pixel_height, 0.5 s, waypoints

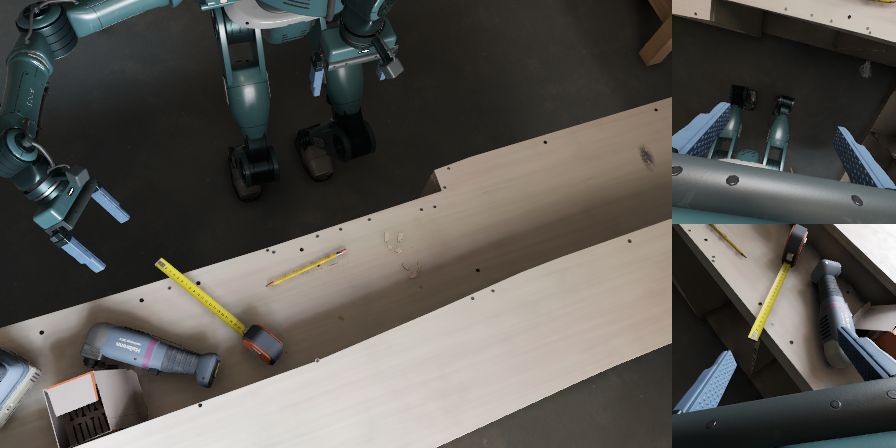R -258 1106 431, 63 67 -39, -16 -39 -91, 110. L 134 949 679, 0 100 0, -94 0 -35, 110. Camera 1241, 11 91 39, 99 -12 0

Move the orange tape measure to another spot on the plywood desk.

R192292125527538469500 L348078292500500500500
